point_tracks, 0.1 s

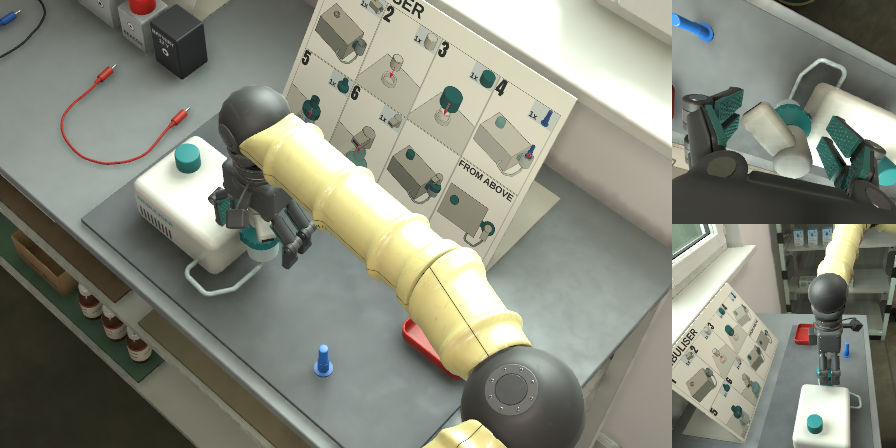R -98 11 1509, -1 57 82, -80 -50 33, 102. Camera 1366, 1 -57 -82
0: (258.5, 177.4, 1.410)
1: (297.9, 254.1, 1.488)
2: (227.7, 208.7, 1.529)

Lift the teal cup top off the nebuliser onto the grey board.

0: (258.5, 177.5, 1.409)
1: (281.6, 265.3, 1.477)
2: (243.5, 198.4, 1.538)
